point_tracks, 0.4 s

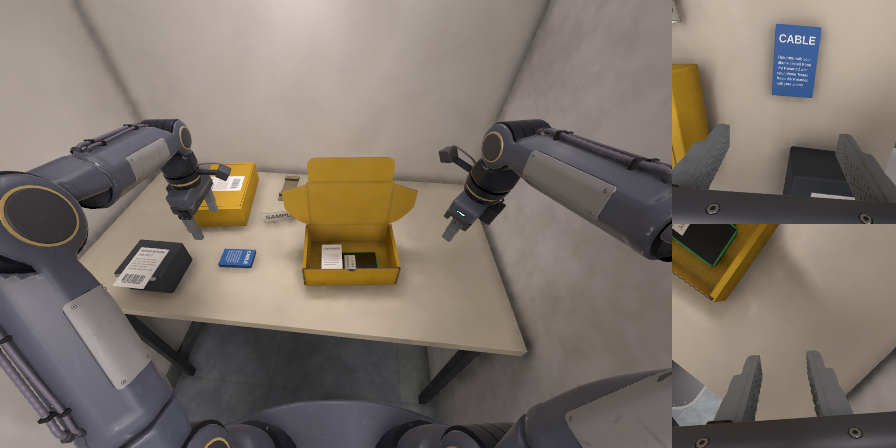R 252 11 583, -4 56 83, 73 -55 41, 36. L -323 -8 683, 0 69 72, -6 72 -69, 86. Base. Head 0 46. Camera 629, 0 -69 -72
0: (480.7, 190.9, 0.484)
1: (446.3, 235.5, 0.572)
2: (460.8, 220.8, 0.594)
10: (186.0, 180.8, 0.596)
11: (196.1, 235.6, 0.646)
12: (212.7, 205.2, 0.719)
base: (0.000, 0.000, 0.000)
head: (0.000, 0.804)

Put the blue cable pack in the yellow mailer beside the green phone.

0: (479.0, 189.9, 0.488)
1: (445.2, 234.5, 0.576)
2: (459.6, 220.0, 0.599)
10: (187.0, 180.5, 0.601)
11: (196.8, 235.0, 0.651)
12: (213.3, 204.9, 0.724)
base: (-0.006, -0.003, 0.017)
